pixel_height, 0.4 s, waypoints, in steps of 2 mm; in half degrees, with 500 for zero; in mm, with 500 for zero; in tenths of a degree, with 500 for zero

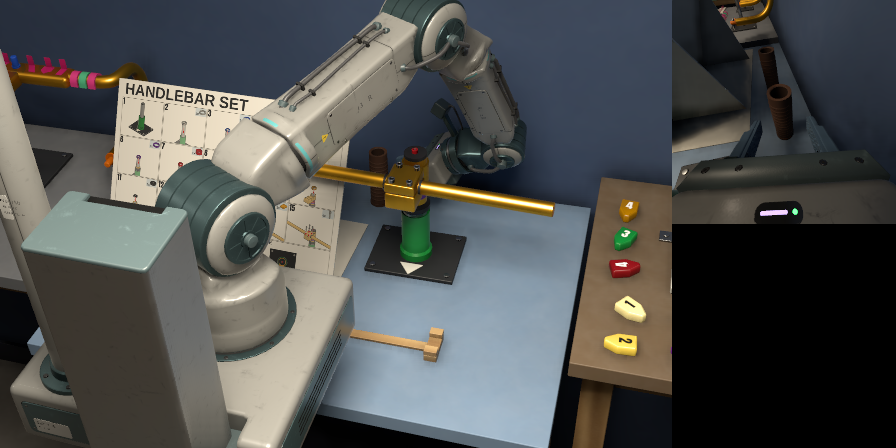R 44 1006 1388, -77 50 38, 44 0 90, 64. Base. Camera 1860, -4 63 78, 100 6 0

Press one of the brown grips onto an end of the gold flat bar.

R376177416500500500500 B500500500
